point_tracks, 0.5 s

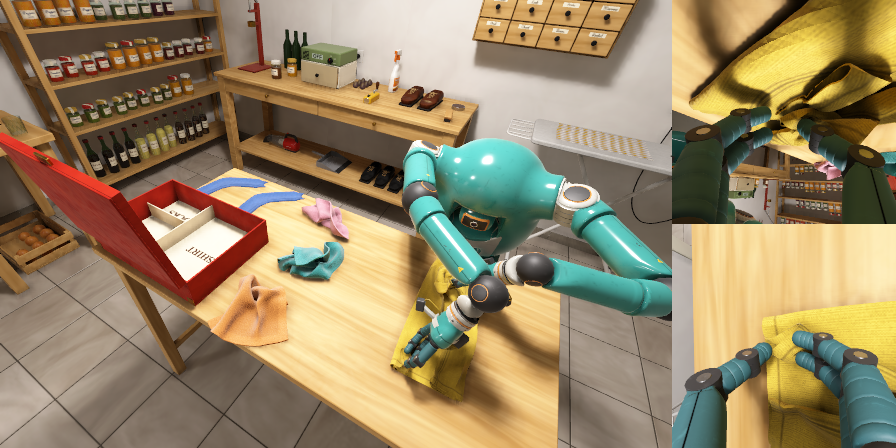R 173 304 723, -53 72 46, 42 -25 87, 20, tips 0 -20 146, 12 16 146, -12 19 146. L 360 158 908, -33 25 91, -88 26 -39, 24, tips 0 21 146, 12 -20 147, -12 -18 147. Base. Camera 714, 5 -78 -63
0: (446.7, 326.2, 0.668)
1: (408.7, 361.4, 0.706)
2: (412.4, 350.6, 0.741)
3: (0.000, -0.020, 0.146)
4: (0.012, 0.016, 0.146)
5: (-0.012, 0.019, 0.146)
10: (493.0, 273.5, 0.798)
11: (454.7, 280.4, 0.899)
12: (465.8, 275.4, 0.916)
13: (0.000, 0.021, 0.146)
14: (0.012, -0.020, 0.147)
15: (-0.012, -0.018, 0.147)
base: (0.000, 0.000, 0.000)

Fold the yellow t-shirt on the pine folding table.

0: (448.4, 322.3, 0.659)
1: (410.7, 359.2, 0.696)
2: (414.7, 347.7, 0.733)
4: (0.012, 0.019, 0.146)
5: (-0.012, 0.020, 0.147)
10: (497.3, 269.4, 0.788)
11: (458.6, 277.9, 0.889)
12: (469.5, 273.0, 0.906)
15: (-0.012, -0.019, 0.147)
